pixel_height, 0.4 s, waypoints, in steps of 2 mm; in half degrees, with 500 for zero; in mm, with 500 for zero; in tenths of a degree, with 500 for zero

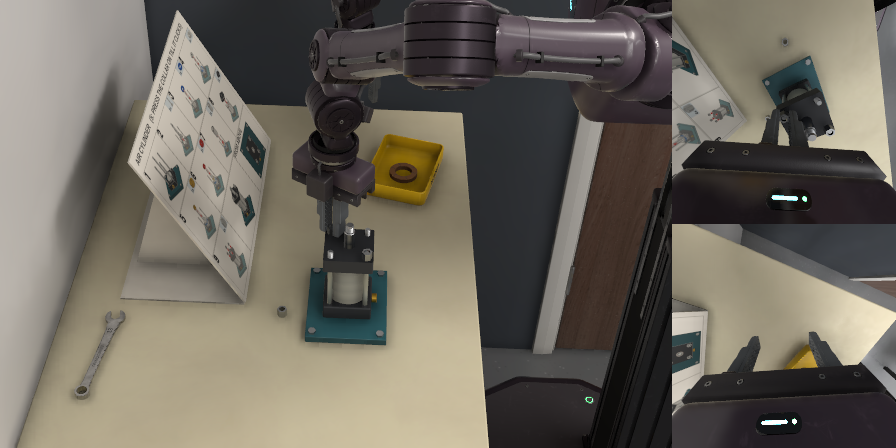R 47 1061 1589, 0 100 0, 92 0 38, 70. L 12 1001 1173, 0 100 0, 83 0 -55, 12. Base. Camera 1995, 1 65 76, 100 -2 0

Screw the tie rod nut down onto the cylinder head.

R351098467500500500500 L331223497499548501515 B500500500
